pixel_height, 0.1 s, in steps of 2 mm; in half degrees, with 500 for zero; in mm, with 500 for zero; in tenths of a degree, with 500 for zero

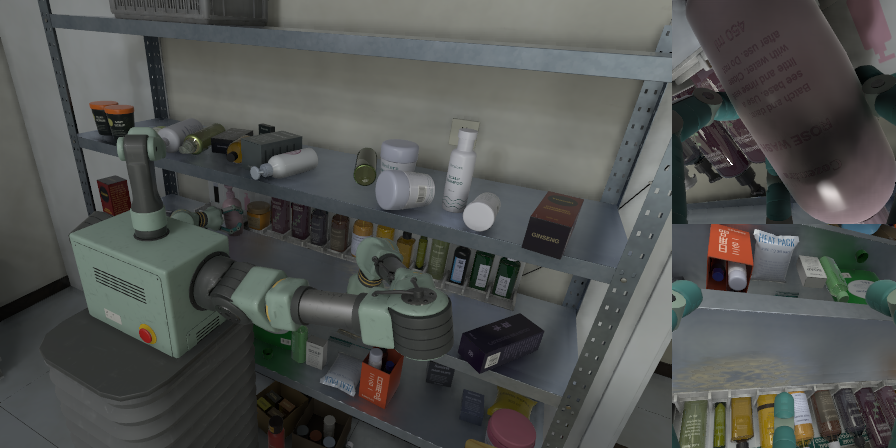R 95 667 859, -9 92 37, -72 -32 62, 118, tips 0 -67 147, 58 33 147, -58 34 147. L -363 713 1484, 65 23 73, -75 0 66, 65, tips 0 56 146, 25 -23 144, -24 -20 144. Base. Camera 1766, 2 44 90, 100 -5 0

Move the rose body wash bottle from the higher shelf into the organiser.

R357309550500500500499t500500500i500500500m499500500 L235214529500500500485t500458489i482532487m515526489 B500500500
